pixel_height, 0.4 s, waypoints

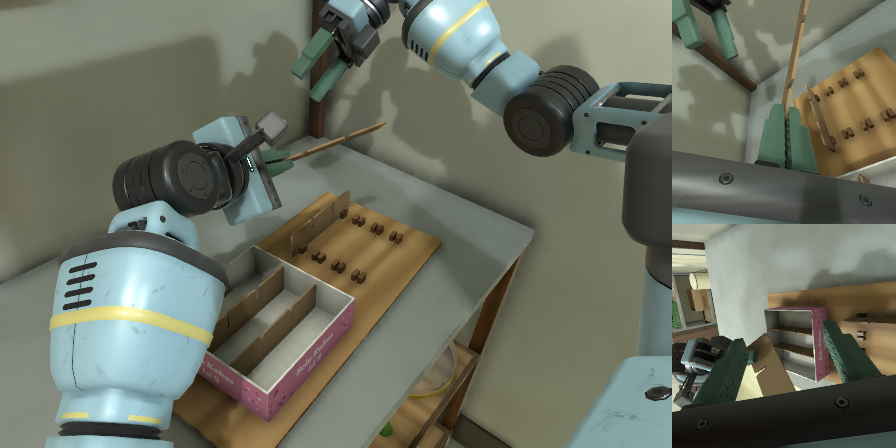R -22 270 703, -58 68 -46, 30 69 65, 70. L -51 320 547, 42 34 84, 42 75 -51, 2. Base. Camera 559, 4 61 79, 100 -6 0

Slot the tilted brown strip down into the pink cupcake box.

R309079312468489506500 L266145274528515512498
